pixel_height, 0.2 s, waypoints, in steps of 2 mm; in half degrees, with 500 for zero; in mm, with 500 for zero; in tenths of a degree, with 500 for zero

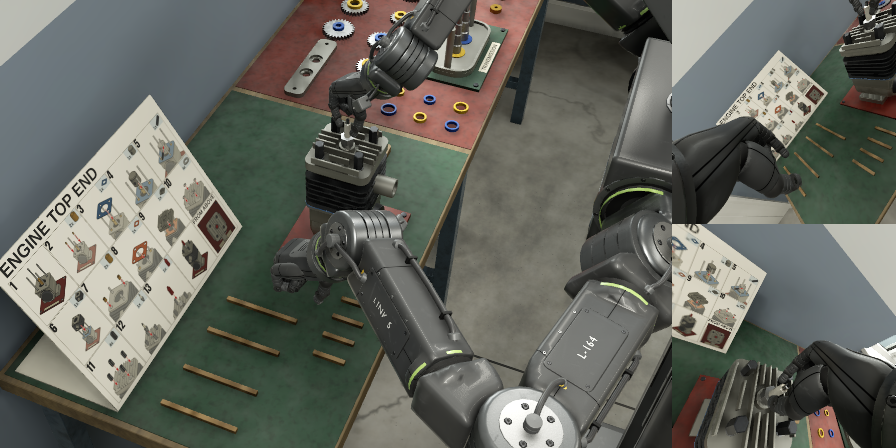R 22 889 1052, -3 100 -1, -69 -1 73, 10, tips 13 23 104, 13 56 106, 6 35 61, -8 35 54, -18 32 49. L -34 883 709, 0 100 0, 79 0 -61, 14, tips 13 -20 105, 13 -58 106, 5 -36 62, -8 -34 56, -18 -33 50. Base. Camera 1954, 0 73 68, 100 -1 0

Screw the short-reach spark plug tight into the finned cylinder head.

R347125533502442501501t500500500i500500500m500501501r500500501l500500500 L306288536500500500499t500500500i500500500m500501500r500500499l500500500 B500500500
